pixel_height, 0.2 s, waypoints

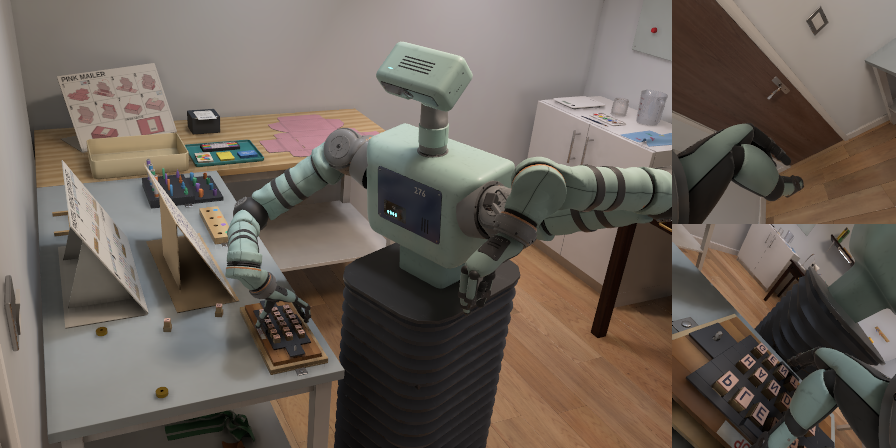R -78 929 1350, -1 100 0, 93 1 38, 81, tips 12 -20 99, 17 97 101, 3 97 101. L 241 560 883, -1 100 0, 74 1 68, 10, tips 13 -23 105, 12 -55 105, 5 -37 62. Base. Camera 970, 2 44 90, 100 -5 0

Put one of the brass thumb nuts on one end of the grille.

R281321040t500500499i500503498m500501500 L473303410t500500500i500500500m500500500 B500500500
